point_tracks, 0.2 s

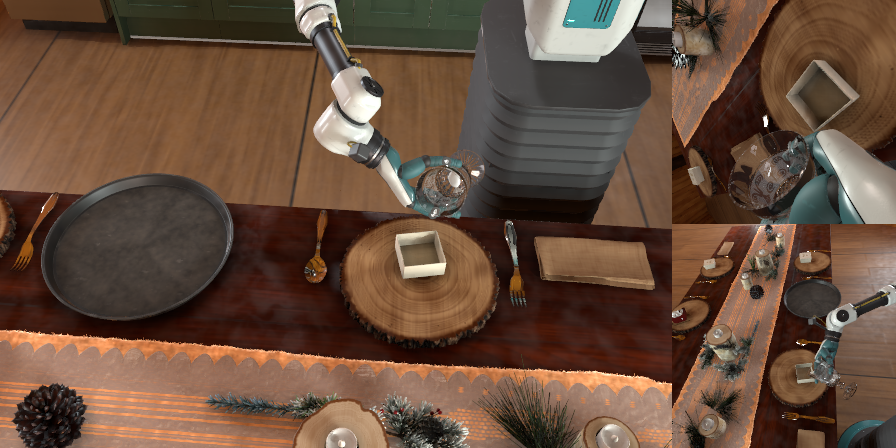R 205 -70 1107, 100 -4 2, 3 93 36, 68, tips 15 11 124, 21 101 126, 4 86 125, -12 90 122, -27 92 108. Camera 932, -1 -66 -75
0: (383.7, 185.8, 1.105)
1: (453.3, 158.6, 1.092)
2: (451.7, 206.7, 1.123)
3: (0.015, 0.011, 0.124)
4: (0.021, 0.101, 0.126)
5: (0.004, 0.086, 0.125)
6: (-0.012, 0.090, 0.122)
7: (-0.027, 0.092, 0.108)

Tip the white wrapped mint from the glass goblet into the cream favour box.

0: (383.6, 186.3, 1.106)
1: (452.9, 163.1, 1.094)
2: (451.7, 202.8, 1.121)
3: (0.019, 0.041, 0.119)
4: (0.020, 0.092, 0.128)
5: (0.004, 0.075, 0.124)
6: (-0.012, 0.087, 0.122)
